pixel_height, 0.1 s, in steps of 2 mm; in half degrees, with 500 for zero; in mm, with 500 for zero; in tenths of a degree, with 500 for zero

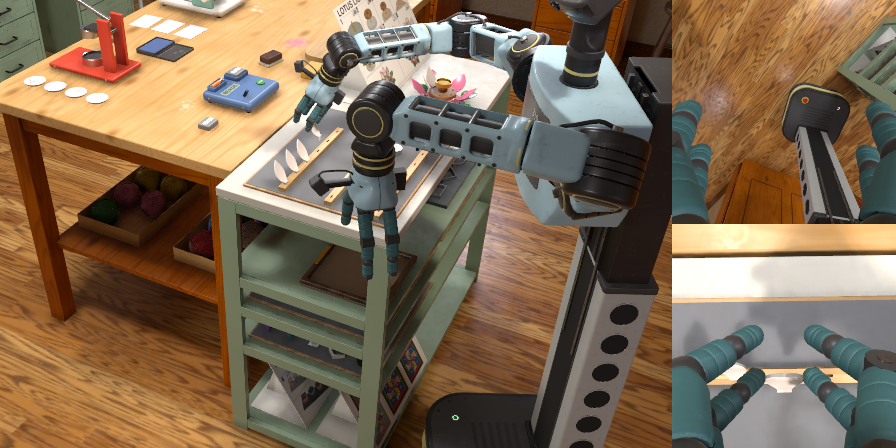R -43 956 1753, -37 91 18, 44 0 90, 28, tips 19 -22 131, 19 22 131, -19 23 131, -19 -23 131. L 70 729 958, 0 100 0, -23 0 97, 112, tips 19 66 131, 19 -66 131, -19 -66 131, -19 66 131. Base. Camera 1918, 2 59 81, 100 -3 0

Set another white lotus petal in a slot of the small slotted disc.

R318102499495512499499t500500500i500500500m500498500r500502500 L368240595500500500500 B500500500
